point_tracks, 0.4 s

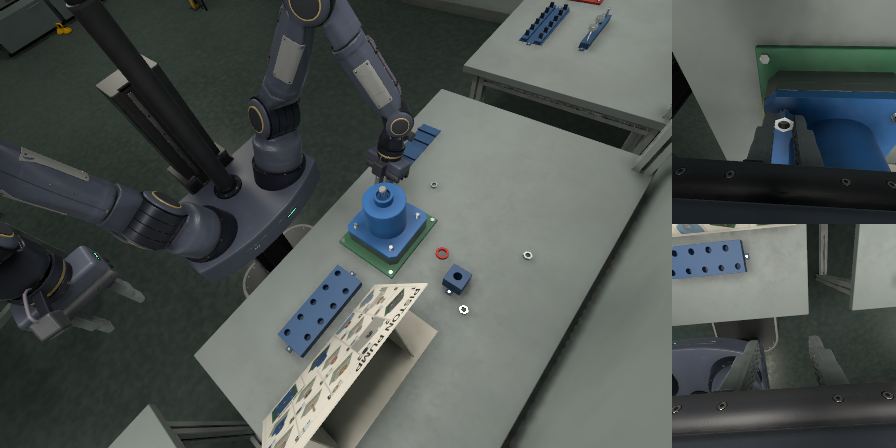R -345 138 527, 20 50 84, -65 71 -27, 50. L 130 -92 932, -6 70 71, 68 55 -48, 18. Base. Camera 1649, -19 -50 -84
0: (50.1, 282.8, 0.426)
1: (137.1, 292.2, 0.537)
2: (100.9, 326.5, 0.518)
10: (388.4, 154.7, 0.847)
11: (386.1, 194.0, 0.923)
12: (376.0, 187.2, 0.941)
base: (0.000, 0.000, 0.000)

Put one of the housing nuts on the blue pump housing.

0: (50.2, 283.0, 0.426)
1: (137.2, 292.3, 0.537)
2: (100.9, 326.7, 0.517)
10: (388.3, 155.2, 0.848)
11: (388.0, 195.7, 0.921)
12: (374.0, 186.3, 0.946)
